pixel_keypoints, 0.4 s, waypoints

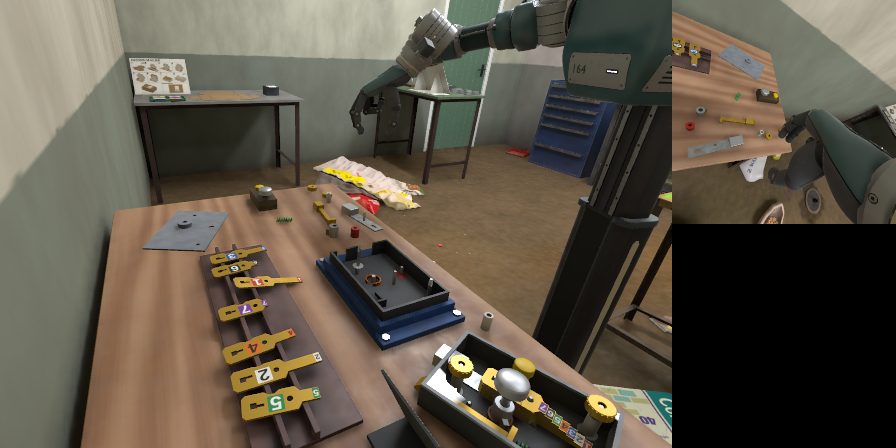R 90 -218 825, -3 90 44, -99 -10 13, 49, tips 15 15 124, 24 79 126, 7 79 125, -10 40 66, -22 39 60. Base. Camera 361, 4 -89 -45

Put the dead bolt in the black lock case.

R527331497533416485515409509t501508499i500493500m500495499r500500499l500500500 B500500500
